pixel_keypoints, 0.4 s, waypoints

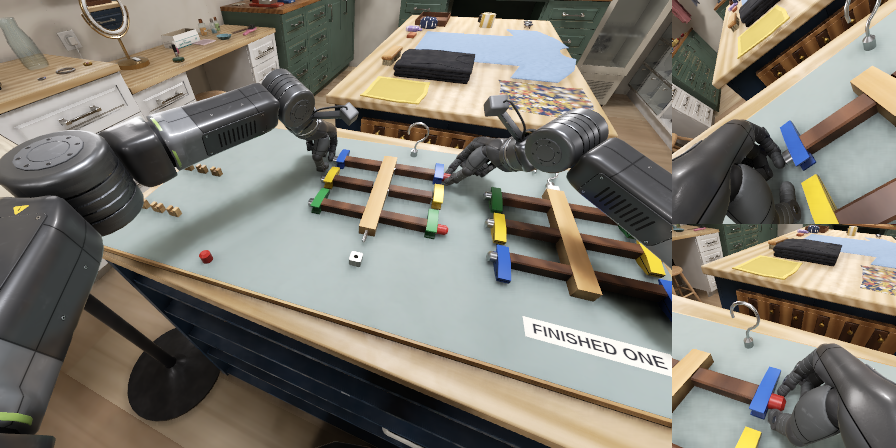R 247 -104 595, -49 47 74, 32 -69 65, 7, tips 15 32 124, 15 63 126, 7 45 63, -10 43 56, -22 42 51. L -20 -140 659, 7 70 71, -31 69 -66, 8, tips 18 -31 107, 18 -63 108, 7 -44 74, -10 -40 66, -22 -39 59. Base. Camera 391, -2 -70 -72

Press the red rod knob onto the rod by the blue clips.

R666364489619435489619422497t500498500i500501500m500500502r500499502l501499501 L485339499490416503492408496t500500500i499500500m500500500r500500499l500500500 B500500500
